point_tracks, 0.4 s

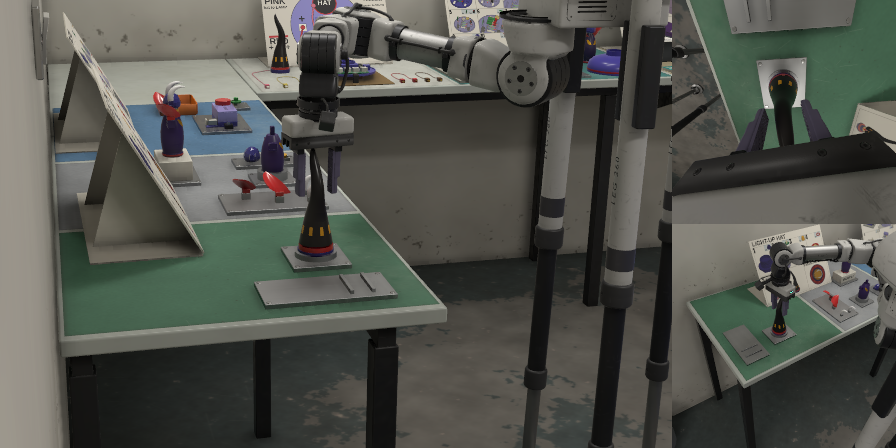R -33 -62 1868, -3 95 32, -91 10 -39, 47. Base. Camera 1455, 1 -95 -31
0: (317.1, 115.6, 1.830)
1: (333.7, 184.2, 1.881)
2: (296.7, 187.8, 1.855)
base: (0.000, 0.000, 0.000)

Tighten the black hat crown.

0: (317.0, 115.7, 1.830)
1: (322.7, 185.3, 1.873)
2: (307.8, 186.8, 1.863)
